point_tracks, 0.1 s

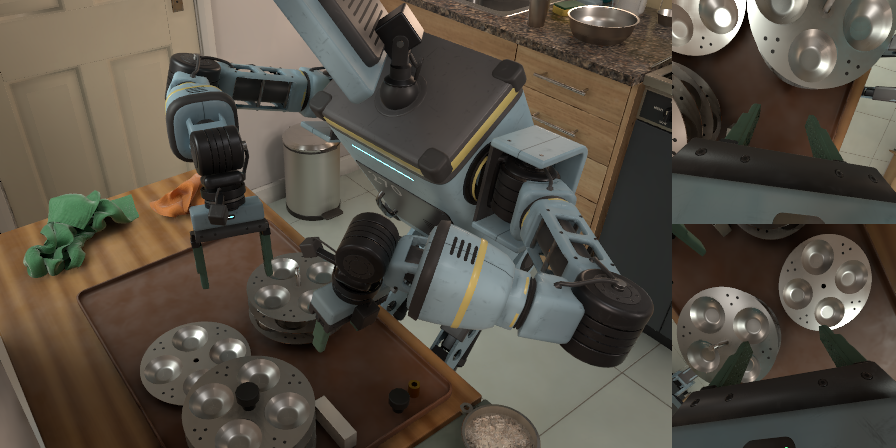R -163 82 1039, 9 94 34, -95 18 -24, 94. L 4 167 976, -18 65 74, 79 -36 50, 63. Base. Camera 796, 0 -81 -59
0: (224.7, 203.8, 0.998)
1: (269.7, 266.0, 1.052)
2: (200.9, 279.8, 1.025)
10: (353.1, 285.9, 0.887)
11: (358.5, 319.4, 0.997)
12: (316.1, 343.3, 0.954)
base: (0.000, 0.000, 0.000)

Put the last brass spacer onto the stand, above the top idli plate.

0: (205.0, 223.0, 0.972)
1: (252.4, 285.7, 1.027)
2: (181.5, 301.3, 0.997)
10: (368.2, 290.2, 0.887)
11: (365.3, 322.8, 0.996)
12: (330.8, 350.1, 0.949)
